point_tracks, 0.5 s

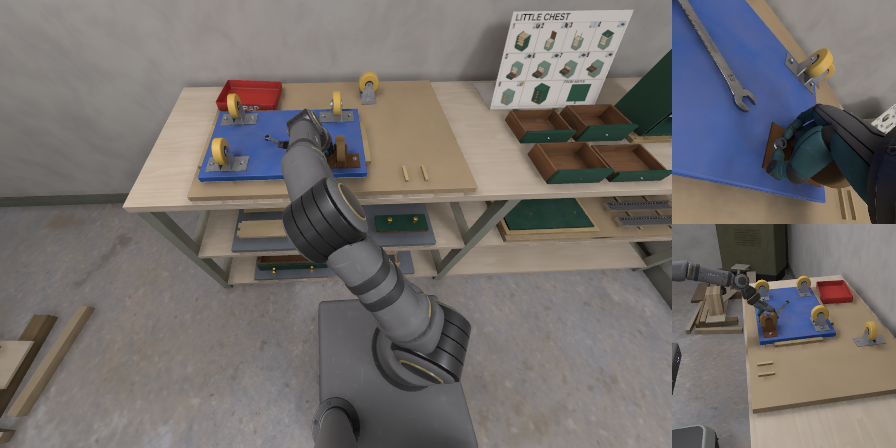R -30 -193 760, 9 56 82, 31 -80 51, 9, tips 14 24 90, 15 55 92, 6 37 63. Base. Camera 592, 0 -54 -84
0: (319.3, 125.0, 0.661)
1: (323.4, 163.0, 0.752)
2: (326.6, 156.5, 0.767)
3: (0.014, 0.024, 0.090)
4: (0.015, 0.055, 0.092)
5: (0.006, 0.037, 0.063)
base: (0.000, 0.000, 0.000)

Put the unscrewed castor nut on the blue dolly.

0: (319.2, 124.9, 0.661)
1: (323.8, 162.2, 0.754)
2: (326.2, 157.2, 0.765)
3: (0.014, 0.028, 0.090)
4: (0.015, 0.050, 0.092)
